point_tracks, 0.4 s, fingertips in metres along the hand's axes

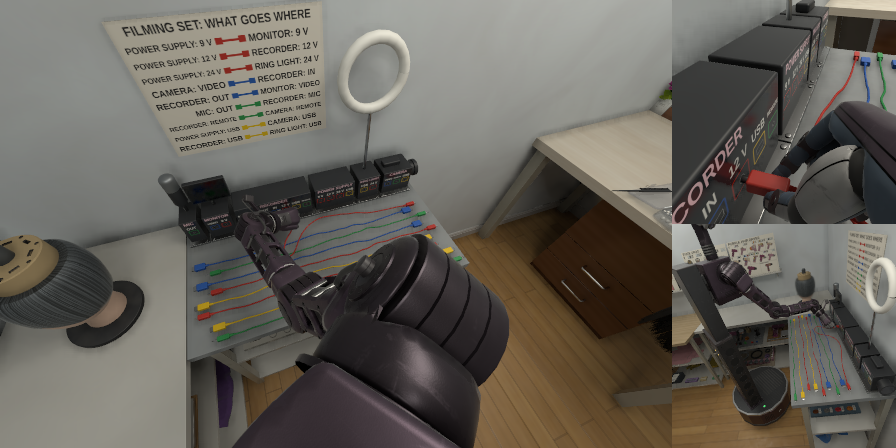R -152 -28 837, -17 -1 99, 95 -26 16, 0, tips 10 32 103, 13 51 105, 5 38 53, -8 36 47, -18 35 43. Base. Head -59 52. Camera 697, 0 -62 -79
0: (286.7, 212.9, 0.719)
1: (284.0, 214.9, 0.836)
2: (290.2, 213.3, 0.839)
3 thumb: (0.010, 0.032, 0.103)
4 index: (0.013, 0.051, 0.105)
5 middle: (0.005, 0.038, 0.053)
6 ring: (-0.008, 0.036, 0.047)
7 little: (-0.018, 0.035, 0.043)
base: (0.000, 0.000, 0.000)
head: (-1.038, 0.908)

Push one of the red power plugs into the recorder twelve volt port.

0: (285.5, 210.9, 0.723)
1: (282.7, 213.0, 0.839)
2: (288.9, 211.4, 0.843)
3 thumb: (0.018, 0.057, 0.091)
4 index: (0.019, 0.024, 0.091)
5 middle: (0.005, 0.038, 0.054)
7 little: (-0.018, 0.034, 0.044)
